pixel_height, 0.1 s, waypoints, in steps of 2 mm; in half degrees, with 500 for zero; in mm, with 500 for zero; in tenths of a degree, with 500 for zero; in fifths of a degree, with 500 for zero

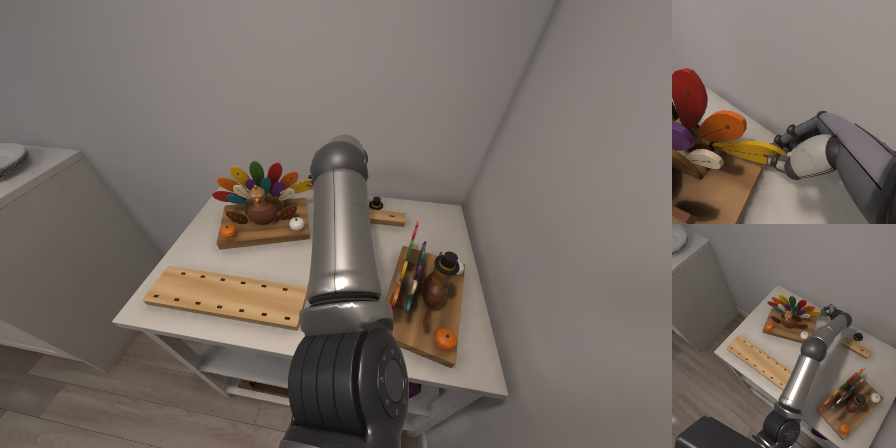R -78 501 689, -62 78 -8, -7 4 100, 1, tips 13 31 104, 21 44 106, 6 46 105, -9 36 47. Base. Head -78 45. Camera 1455, 0 71 71, 100 0 0

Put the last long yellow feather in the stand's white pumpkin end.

R309182476500500500499t503516494i498492497m499494497r500500500 B499500500 E503500
